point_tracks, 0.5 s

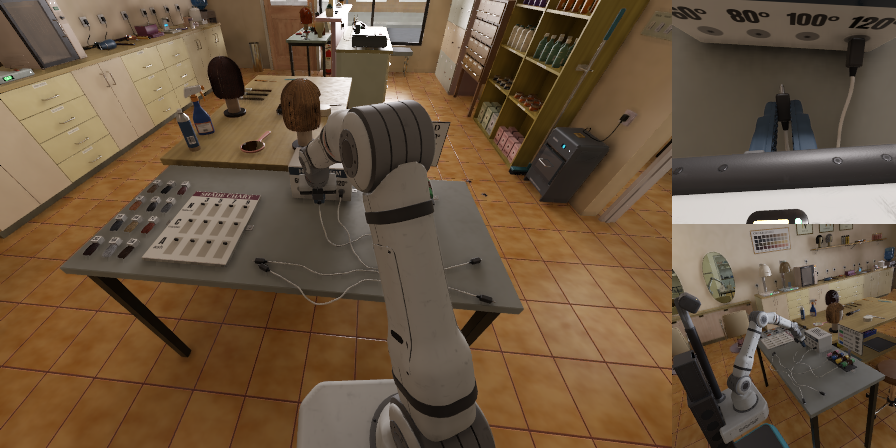R -57 -84 865, -1 39 92, 100 -3 3, 13. Base. Camera 609, 0 -72 -69
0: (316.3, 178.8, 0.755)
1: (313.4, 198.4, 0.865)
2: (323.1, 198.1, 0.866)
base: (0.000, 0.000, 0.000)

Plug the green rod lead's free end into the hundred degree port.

0: (321.4, 177.0, 0.786)
1: (321.7, 195.5, 0.898)
2: (327.3, 195.8, 0.897)
